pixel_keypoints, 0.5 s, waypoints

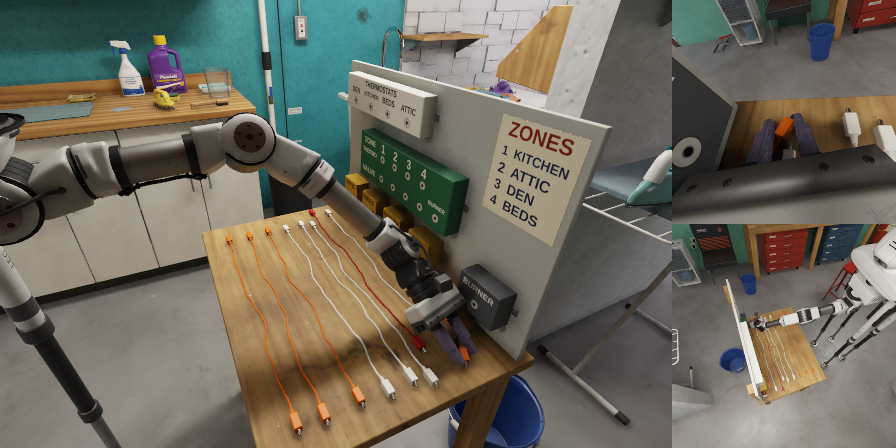R 242 243 683, 50 84 -22, -79 34 -51, 28. Base. Camera 585, 0 -85 -52

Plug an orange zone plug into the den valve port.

R589591492633662495615686487 B500500500
